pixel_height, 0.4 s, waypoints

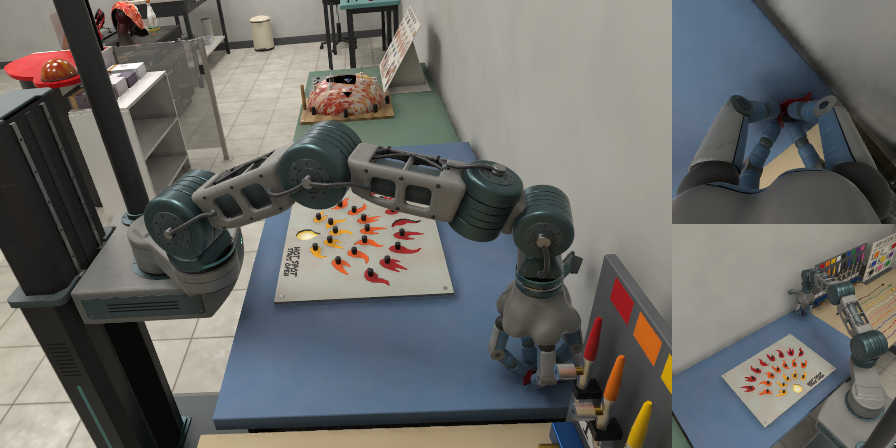R 244 617 538, 8 100 0, -4 1 -100, 21, tips 0 -20 157, 20 0 158, 0 20 157, -20 0 157. Base. Camera 642, -5 53 85, 100 9 0

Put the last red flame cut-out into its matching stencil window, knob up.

R533365025500500500491t500504500i495500500m500496500r504500500 B500500500
